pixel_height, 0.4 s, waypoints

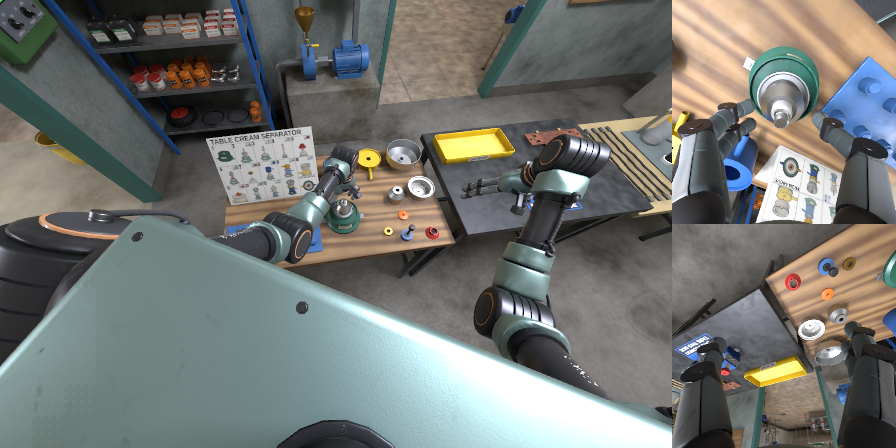R 447 537 354, 7 96 26, -96 0 28, 126, tips 0 -75 146, 12 74 147, -12 74 147. L 28 747 481, 1 100 2, -79 2 -62, 63, tips 0 41 146, 12 -39 147, -12 -39 147. Base. Camera 903, 0 89 45, 100 0 0

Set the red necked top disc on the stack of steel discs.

R492197366m500500500 L330196196513519509501t500500500i500500500m500500500 B500500500
